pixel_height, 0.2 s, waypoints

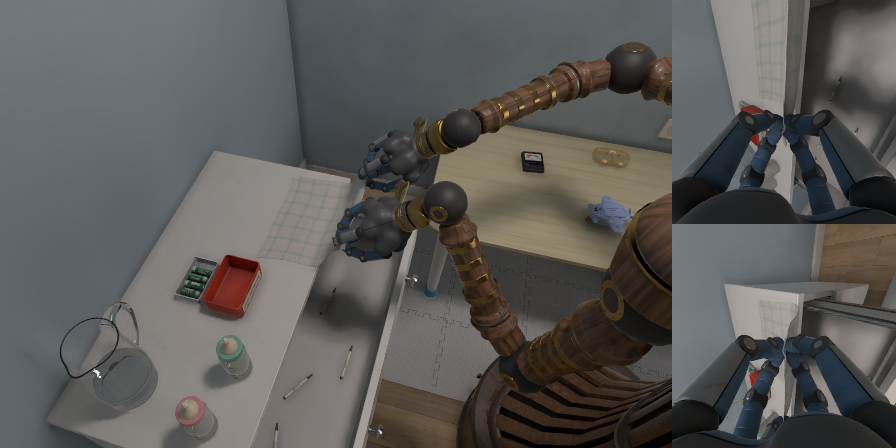R 58 913 843, -68 70 20, 28 50 -82, 7, tips 0 -13 179, 13 1 179, 1 14 179, -10 -1 180. L -2 913 640, -68 71 20, 68 50 54, 4, tips 0 12 177, 11 -1 177, 2 -12 178, -9 1 177. Camera 1209, -2 80 60, 100 2 0

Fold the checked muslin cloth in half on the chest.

R365173295500500500493t500502499i498499499m498496498r503501498 L341239296499500498496t500482489i476501483m498527482r525499482
